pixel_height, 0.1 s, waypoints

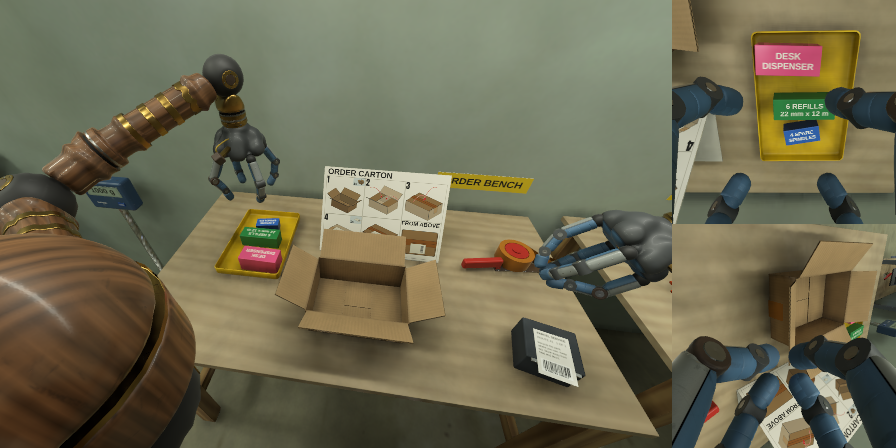R 428 431 347, -70 71 10, -39 -50 77, 19, tips 0 -19 179, 20 0 179, 0 20 179, -20 0 179. L -241 431 649, 0 100 0, -80 0 -60, 100, tips 0 60 179, 59 0 179, 0 -60 179, -60 0 179. Base. Head 28 41. Camera 735, 0 66 75, 100 0 0

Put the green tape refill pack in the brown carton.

R549271303501499500500t500500500i500500501m500500500r500500501 L249186304500501500499i500500500m500500500r500500500 B497528497
